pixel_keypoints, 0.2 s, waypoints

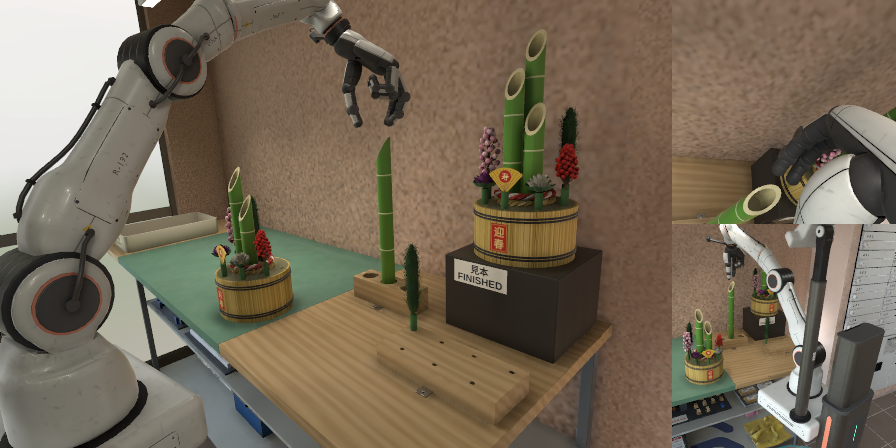R 90 -251 957, 5 97 23, 99 -9 13, 54, tips 21 29 176, 34 104 178, 9 105 178, -14 57 94, -30 56 84. Base. Camera 461, -7 -97 -23

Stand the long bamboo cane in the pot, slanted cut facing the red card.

R543270501531351503559348501t500500500i500500500r500500499l499500500 B500500500
